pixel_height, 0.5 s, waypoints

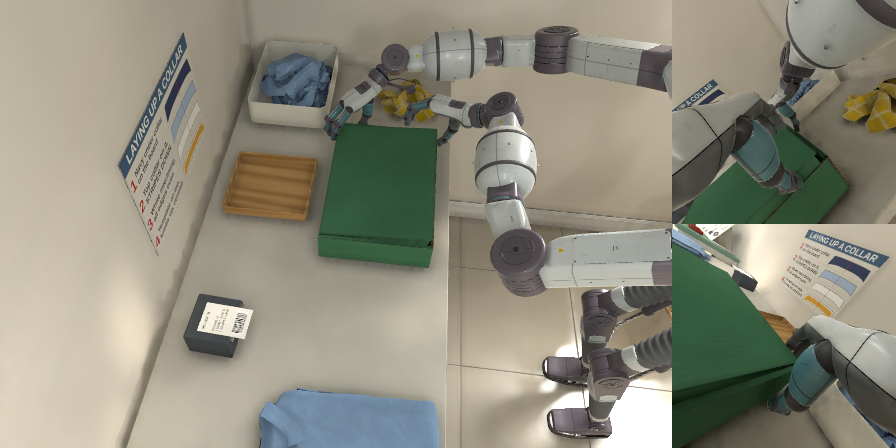R 35 1222 1268, -28 94 -19, -78 -34 -53, 81, tips 21 7 153, 29 110 154, 6 108 154. L 258 1150 1203, -41 90 14, 79 43 -43, 88, tips 22 -2 153, 30 -110 154, 6 -110 154. Base. Camera 1290, 0 80 60, 100 0 0

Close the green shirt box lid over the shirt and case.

R347131068500499501485t500500500i503491500m500500500 L424126149500500502483t495483500i500500500m500500500 B500500500
